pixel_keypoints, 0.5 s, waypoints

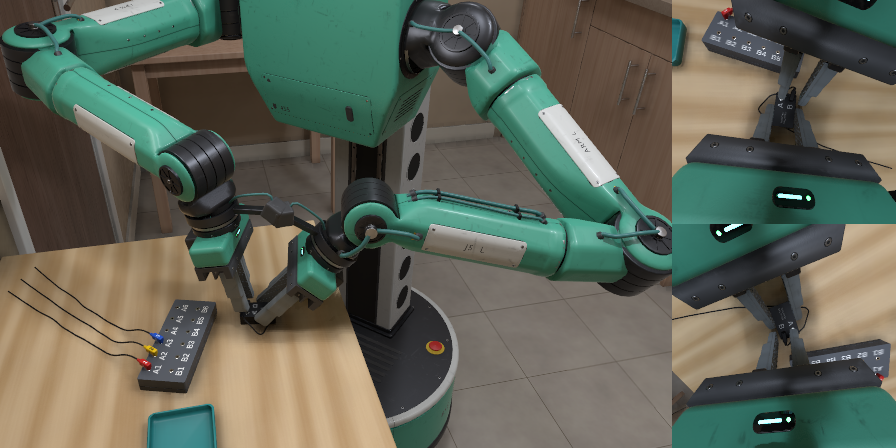R -131 102 837, 19 84 52, -12 54 -83, 18. L -98 117 838, -68 63 38, -5 -55 83, 29. Camera 578, 1 -84 -55

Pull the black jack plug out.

R382502502409601493405615511 L486544500431615487430630515
